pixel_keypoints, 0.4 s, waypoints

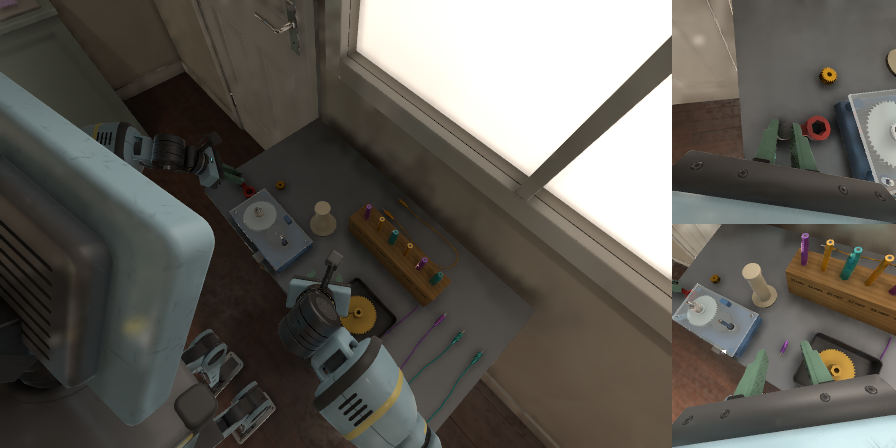R -23 117 659, 8 -16 98, 99 15 -5, 45. L -294 -141 917, 55 17 82, 36 84 -41, 17. Base. Camera 1574, 2 -44 -90

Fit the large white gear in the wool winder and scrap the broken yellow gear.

L365406490402430495401423488 B500500500
